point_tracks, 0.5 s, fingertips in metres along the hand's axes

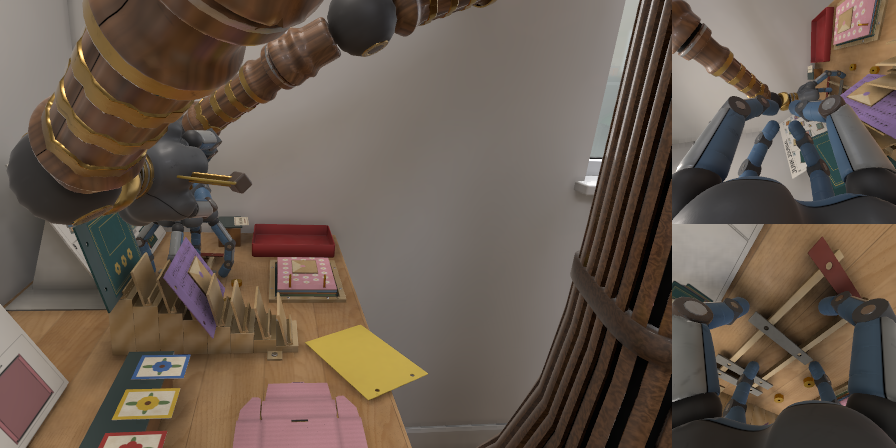R -320 95 995, -6 95 30, 100 4 8, 131, tips 0 -76 179, 75 0 179, 0 75 179, -76 0 179. L -211 -78 658, 3 -13 99, 62 78 9, 27, tips 0 24 179, 23 0 179, 0 -23 179, -24 0 179. Base. Camera 434, 6 -95 -30
0: (184.1, 214.0, 0.958)
1: (149.9, 266.2, 0.989)
2: (221.8, 268.6, 1.001)
3 thumb: (0.000, -0.076, 0.179)
4 index: (0.075, 0.000, 0.179)
5 middle: (0.000, 0.075, 0.179)
6 ring: (-0.076, 0.000, 0.179)
10: (150.9, 170.0, 0.539)
11: (197.3, 181.4, 0.660)
12: (175.6, 155.1, 0.656)
13 thumb: (0.000, 0.024, 0.179)
14 index: (0.023, 0.000, 0.179)
15 middle: (0.000, -0.023, 0.179)
16 ring: (-0.024, 0.000, 0.179)
base: (0.000, 0.000, 0.000)

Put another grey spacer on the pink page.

0: (184.3, 213.9, 0.958)
1: (153.3, 266.2, 0.989)
2: (218.6, 268.5, 1.000)
3 thumb: (0.000, -0.069, 0.179)
4 index: (0.069, 0.000, 0.179)
5 middle: (0.000, 0.069, 0.179)
6 ring: (-0.070, 0.000, 0.179)
10: (150.8, 170.1, 0.539)
11: (197.2, 181.4, 0.660)
12: (175.6, 155.3, 0.656)
13 thumb: (0.000, 0.023, 0.179)
15 middle: (0.000, -0.023, 0.178)
16 ring: (-0.023, 0.000, 0.178)
